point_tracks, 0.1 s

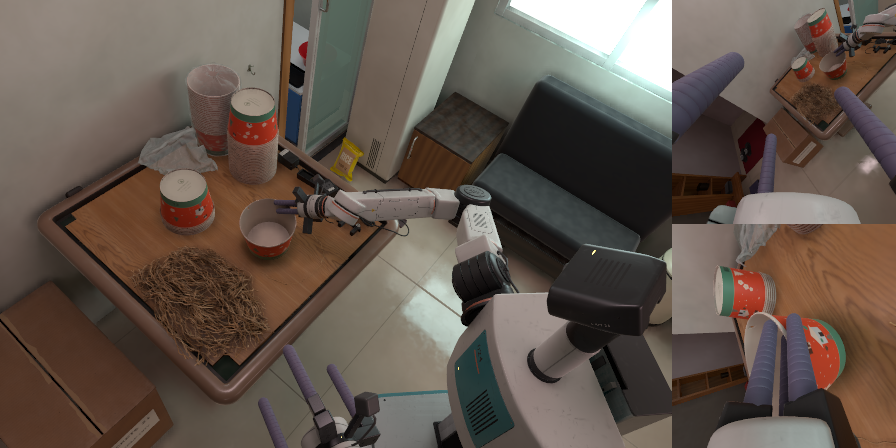R -169 -55 1457, -82 -4 58, 54 -41 74, 15. L -59 227 717, -44 -59 68, 81 5 58, 116. Camera 1278, 14 -59 -79
0: (310.3, 205.7, 1.387)
1: (275.4, 207.1, 1.444)
2: (282.7, 202.7, 1.469)
10: (330.6, 448.7, 0.636)
11: (332.6, 369.9, 0.756)
12: (253.6, 382.3, 0.677)

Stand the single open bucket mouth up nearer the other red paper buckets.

0: (310.5, 203.2, 1.378)
1: (276.1, 204.3, 1.437)
2: (282.1, 200.7, 1.458)
10: (330.7, 449.0, 0.636)
11: (332.6, 370.1, 0.756)
12: (253.6, 382.6, 0.677)
